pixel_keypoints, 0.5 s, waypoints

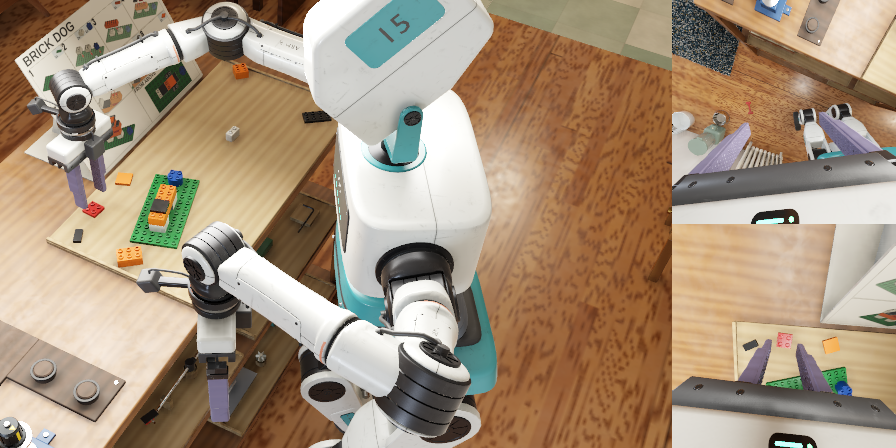R -490 -62 1744, -7 68 73, 49 -62 61, 46. L -165 209 1245, -7 67 74, -8 -74 67, 128. Base. Camera 1338, 7 -67 -74

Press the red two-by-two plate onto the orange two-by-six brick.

R248397510246477509267448509 L382643500
